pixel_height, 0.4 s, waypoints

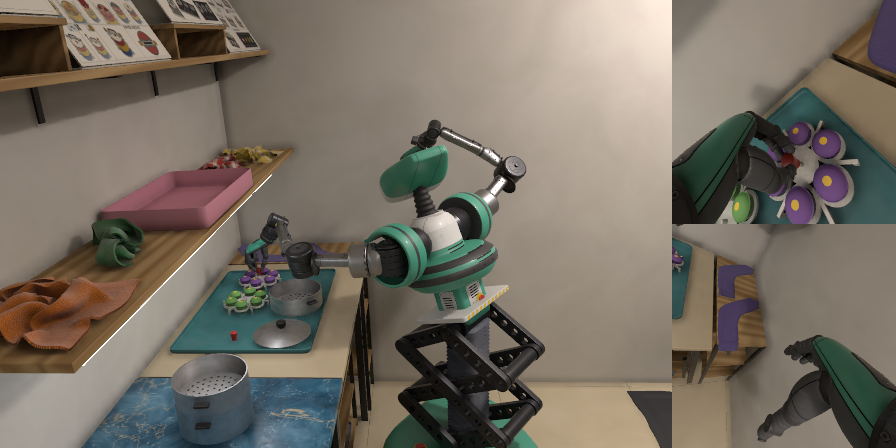R 257 541 2188, -1 100 1, -73 -1 68, 96, tips 15 -12 123, 21 106 124, 4 106 125, -13 107 122, -28 104 102. L -367 814 2021, -2 100 1, 97 2 -23, 12, tips 15 -32 124, 24 -59 126, 6 -59 125, -10 -42 56, -22 -42 51. Base. Camera 885, -2 31 95, 100 8 0

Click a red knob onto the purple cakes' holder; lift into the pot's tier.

R410176344 L258269060501500503488t503478492i498513495m500509496r500500501l501501500
